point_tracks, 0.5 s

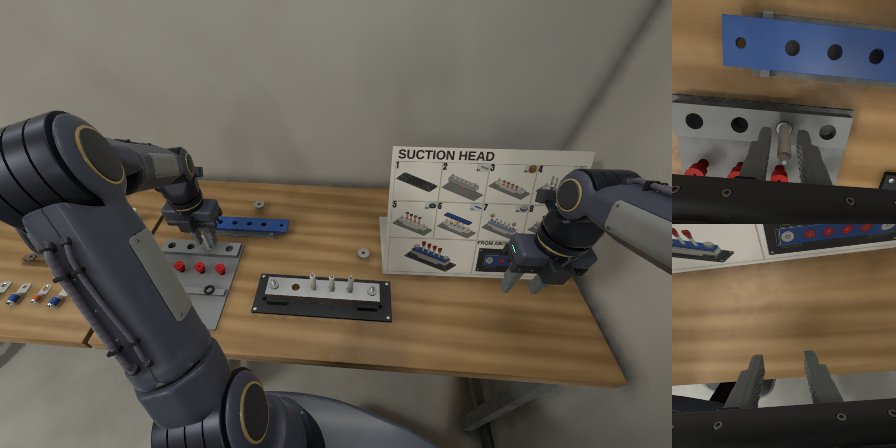R 337 113 560, 0 67 75, 100 5 -4, 40. L -321 39 758, 0 67 74, 100 5 -5, 25. Base. Camera 632, 0 -67 -74
0: (554.5, 244.3, 0.470)
1: (502.7, 283.7, 0.561)
2: (536.2, 285.6, 0.559)
10: (187.8, 203.8, 0.669)
11: (214.1, 239.1, 0.756)
12: (196.3, 238.2, 0.759)
base: (0.000, 0.000, 0.000)

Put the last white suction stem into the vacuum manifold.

0: (554.6, 244.4, 0.470)
1: (502.9, 283.9, 0.561)
2: (536.3, 285.7, 0.558)
10: (189.3, 205.9, 0.673)
11: (210.3, 240.4, 0.762)
12: (202.4, 240.0, 0.763)
